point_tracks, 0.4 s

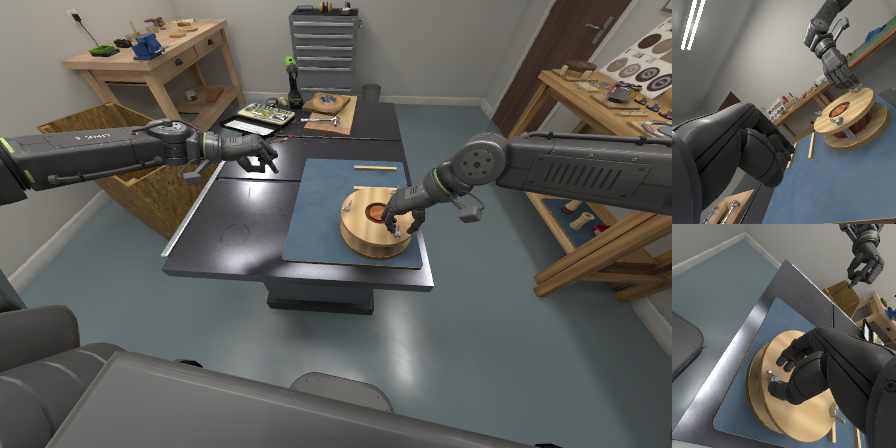R 144 11 490, 11 65 76, -96 -13 25, 22, tips 13 22 104, 18 57 105, 3 57 105, -11 57 102, -24 59 92. L -146 -128 530, 55 40 73, -80 52 31, 0, tips 17 -37 67, 15 -40 105, 5 -37 62, -8 -34 56, -19 -33 50. Base. Camera 516, 0 -63 -78
0: (408.3, 185.6, 0.399)
1: (410.8, 229.3, 0.484)
2: (390.9, 226.7, 0.495)
3: (0.013, 0.022, 0.104)
4: (0.018, 0.057, 0.105)
5: (0.003, 0.057, 0.105)
6: (-0.011, 0.057, 0.102)
7: (-0.024, 0.059, 0.092)
10: (227.5, 133.4, 0.442)
11: (270.3, 171.2, 0.533)
12: (276.3, 166.2, 0.526)
13: (0.017, -0.037, 0.067)
14: (0.015, -0.040, 0.105)
15: (0.005, -0.037, 0.062)
16: (-0.008, -0.034, 0.056)
17: (-0.019, -0.033, 0.050)
base: (0.000, 0.000, 0.000)

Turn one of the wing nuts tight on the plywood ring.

0: (408.5, 187.6, 0.396)
1: (410.2, 228.1, 0.487)
2: (390.4, 229.4, 0.491)
3: (0.013, 0.023, 0.104)
7: (-0.024, 0.058, 0.092)
10: (227.3, 133.5, 0.442)
11: (270.2, 171.2, 0.532)
12: (276.2, 166.2, 0.526)
15: (0.005, -0.036, 0.062)
17: (-0.018, -0.033, 0.050)
